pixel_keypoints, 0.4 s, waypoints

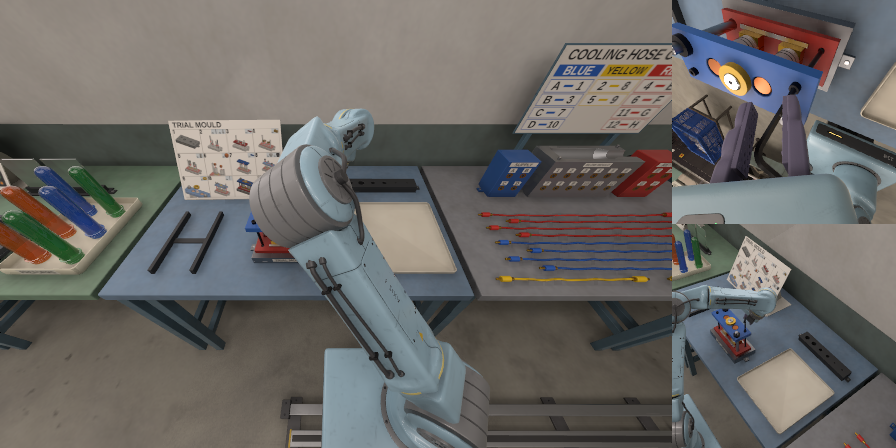R -45 -94 639, -44 65 62, 85 7 53, 24. Base. Head 0 47. Camera 617, 0 -68 -73

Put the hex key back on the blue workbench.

R510400570479447521492459502 B500500500 E499500
